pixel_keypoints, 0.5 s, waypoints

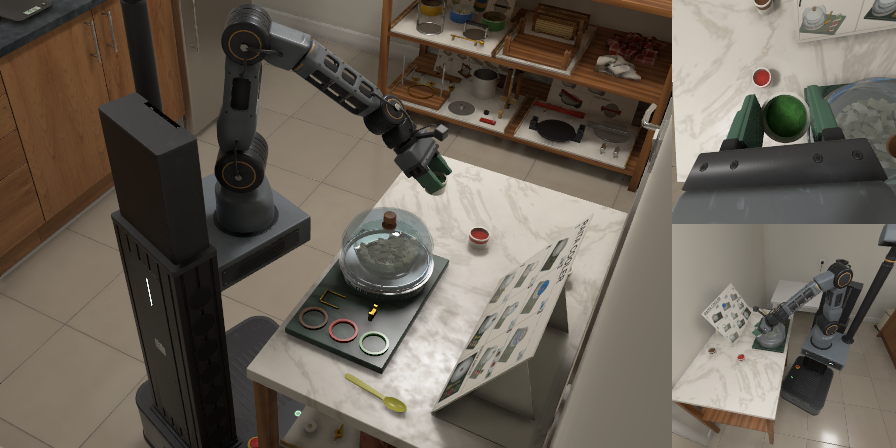R 228 -100 1668, 65 72 23, -42 60 -68, 49. Base. Camera 1222, 2 -76 -65

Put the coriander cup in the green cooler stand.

R545437422581506405562524413 B500500500
